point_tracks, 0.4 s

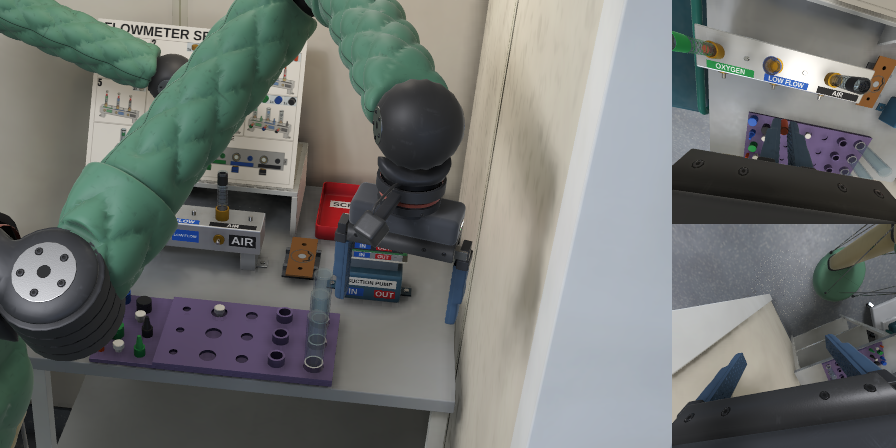R 65 78 1192, -7 84 54, -96 -21 20, 110. L -296 -74 2037, -7 84 54, 99 10 -3, 11. Base. Camera 1272, 7 -84 -54
0: (407.7, 201.0, 1.128)
1: (455.4, 310.3, 1.179)
2: (337.4, 283.0, 1.205)
10: (172.0, 124.0, 1.973)
11: (181.0, 183.3, 2.037)
12: (164.2, 181.6, 2.038)
base: (0.000, 0.000, 0.000)

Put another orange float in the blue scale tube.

0: (407.7, 201.0, 1.127)
1: (455.5, 310.2, 1.179)
2: (337.5, 283.1, 1.205)
10: (163.3, 91.9, 2.012)
11: (171.7, 151.0, 2.077)
12: (156.5, 149.4, 2.078)
